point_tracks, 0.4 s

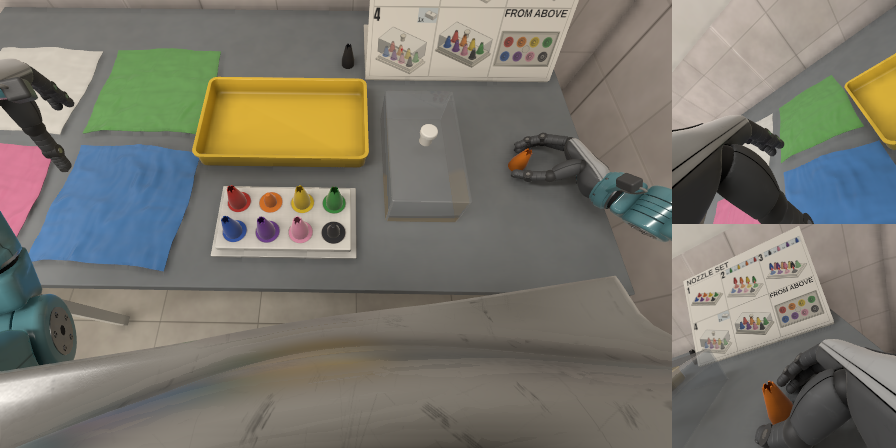R 363 -126 634, -85 -6 53, 31 -87 38, 51, tips 15 14 125, 21 79 125, 4 81 126. L -389 -133 459, 0 41 91, 33 86 -39, 96, tips 15 12 123, 21 -106 124, 4 -106 125. Base. Head -9 66. Camera 547, 0 -41 -91
0: (598.2, 155.6, 0.570)
1: (518.5, 173.3, 0.620)
2: (521.6, 144.5, 0.648)
3: (0.015, 0.014, 0.125)
4: (0.021, 0.079, 0.125)
5: (0.004, 0.081, 0.126)
10: (-25.6, 54.4, 0.349)
11: (60.8, 161.4, 0.436)
12: (60.5, 100.1, 0.481)
13: (0.015, 0.012, 0.123)
14: (0.021, -0.106, 0.124)
15: (0.004, -0.106, 0.125)
base: (0.000, 0.000, 0.000)
head: (-0.150, 1.149)

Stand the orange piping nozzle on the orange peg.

0: (600.1, 146.8, 0.551)
1: (519.4, 173.7, 0.617)
2: (522.0, 145.6, 0.645)
3: (0.015, 0.014, 0.124)
4: (0.021, 0.079, 0.126)
5: (0.004, 0.078, 0.126)
10: (-25.6, 54.6, 0.349)
11: (60.7, 161.5, 0.436)
12: (60.5, 100.2, 0.481)
head: (-0.151, 1.149)
